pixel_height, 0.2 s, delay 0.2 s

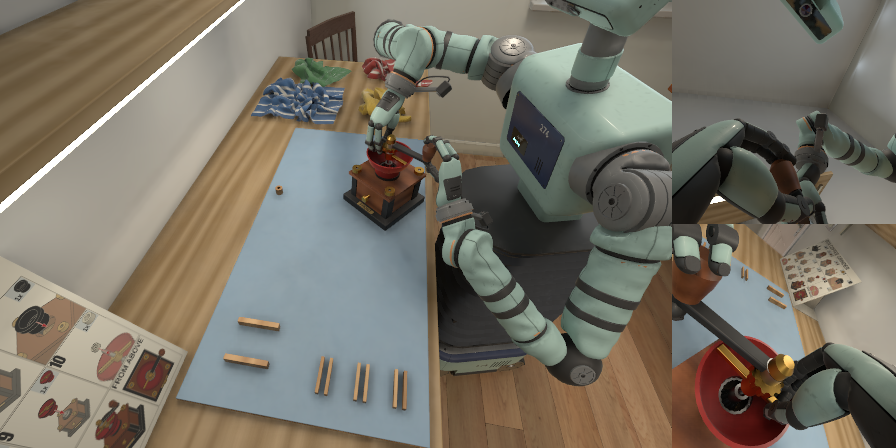R 100 433 603, 0 100 0, -75 0 -67, 4, tips 13 31 105, 20 48 106, 6 48 105. L 186 393 528, -33 8 94, 7 100 -7, 34, tips 13 -13 105, 20 -58 105, 5 -63 106. Camera 594, 0 76 66, 100 0 0

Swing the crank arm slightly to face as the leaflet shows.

R380146160500500500503t500498500i500501500m500501500 L429151201500500500485t499488498i500505499m499507498
